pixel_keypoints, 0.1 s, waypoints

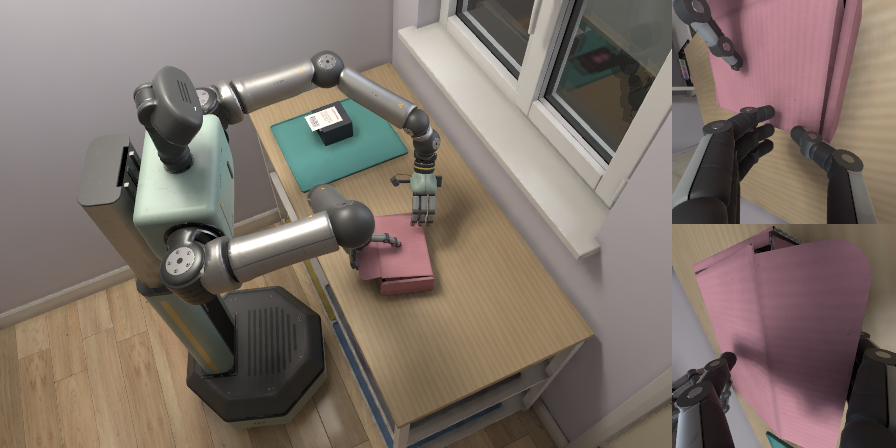R 124 84 1590, 64 39 67, -77 42 49, 113, tips 0 -66 145, 23 65 146, 0 64 146, -23 64 146. L 249 -17 1607, -2 93 38, -3 -38 92, 18, tips 0 17 144, 23 -19 147, 0 -19 147, -23 -19 147. Base. Camera 2202, -7 -55 -83

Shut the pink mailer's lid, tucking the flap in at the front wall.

R518516498560527500526552497t500500500i500499500m500500500r500500500 L584434501580487504583496498t500504502i500500499m500500500r500500500 B500499500
